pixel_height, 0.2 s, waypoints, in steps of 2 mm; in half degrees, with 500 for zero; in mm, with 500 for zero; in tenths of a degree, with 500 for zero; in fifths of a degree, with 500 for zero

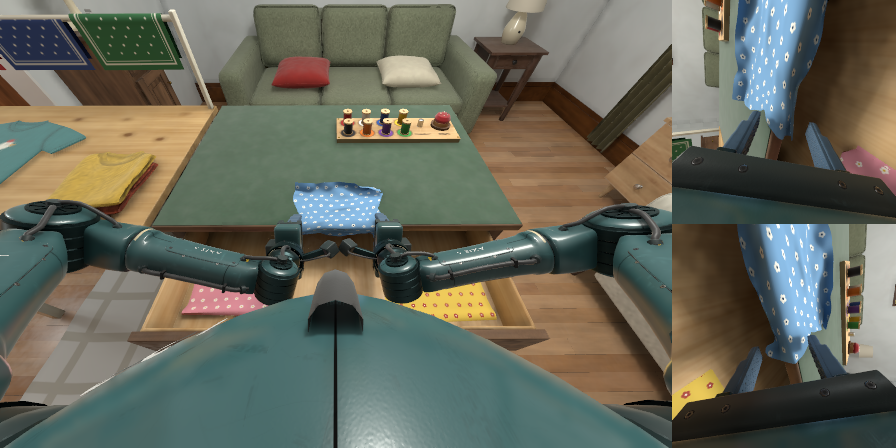R 103 467 342, 0 54 84, 0 -84 54, 63. L -92 466 338, 0 54 84, 0 84 -54, 63. Base. Head 0 52. Camera 1239, 0 79 62, 100 0 0

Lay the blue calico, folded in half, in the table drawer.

R377226386500500500500 L297227387 B500500500
